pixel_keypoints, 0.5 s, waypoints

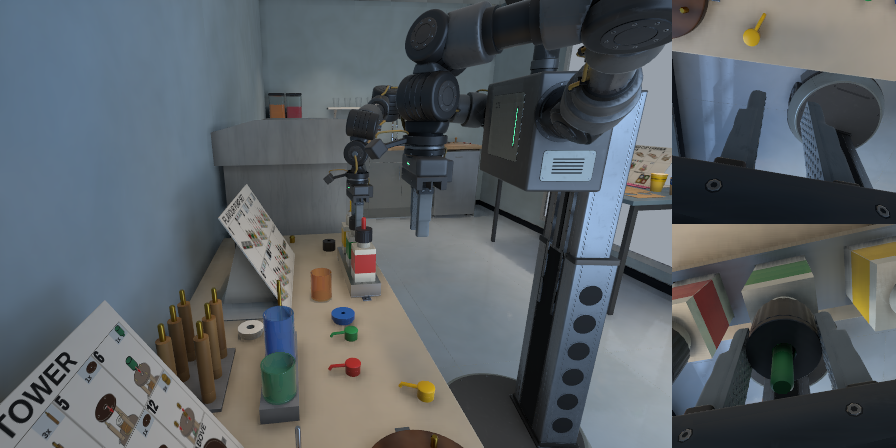R 63 -5 1093, 1 96 29, -15 -28 95, 47. L 143 4 618, 1 96 29, -3 -29 96, 28. Base. Camera 486, -1 -96 -29

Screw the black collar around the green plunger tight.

R520437500531500506510492495 L586396500
